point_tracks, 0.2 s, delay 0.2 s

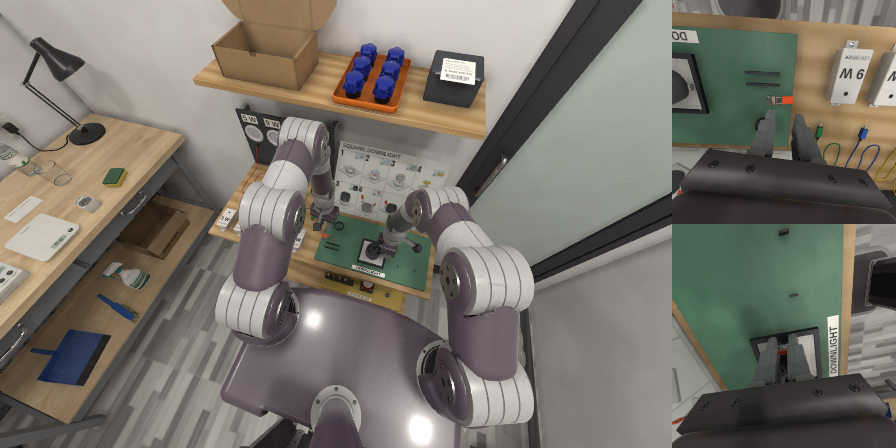R 193 111 937, 0 51 86, -31 82 -49, 15. L -41 4 946, 0 51 86, -91 -36 21, 25. Base. Camera 1763, 0 -51 -86
0: (391.3, 237.4, 0.834)
1: (386.1, 247.8, 0.946)
2: (384.1, 255.8, 0.929)
10: (323.4, 206.6, 0.843)
11: (319.3, 222.0, 0.951)
12: (329.8, 226.3, 0.941)
base: (0.000, 0.000, 0.000)

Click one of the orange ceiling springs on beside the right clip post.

0: (391.1, 237.8, 0.837)
1: (385.4, 249.8, 0.945)
2: (384.3, 254.4, 0.935)
10: (323.5, 206.6, 0.843)
11: (319.4, 222.0, 0.951)
12: (329.9, 226.3, 0.941)
